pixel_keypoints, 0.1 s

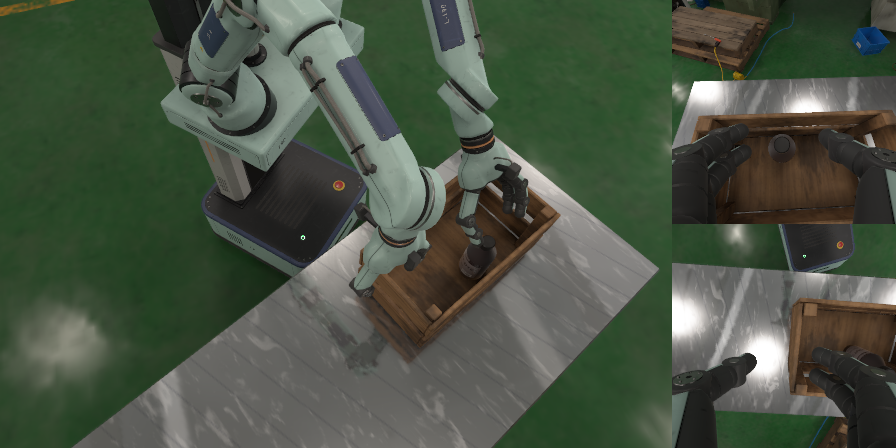R 94 90 876, 0 45 89, 76 -58 29, 70, tips 0 -47 176, 15 45 178, -15 45 178. L 324 -4 963, 35 79 51, -76 55 -34, 90, tips 0 57 176, 15 -55 178, -15 -55 178. Camera 1889, 0 -46 -89

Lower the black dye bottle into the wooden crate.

R556532500531594499568548501t500499500i500500500m500500500 L652404462643507463681459467t500500500i500500500m500500500
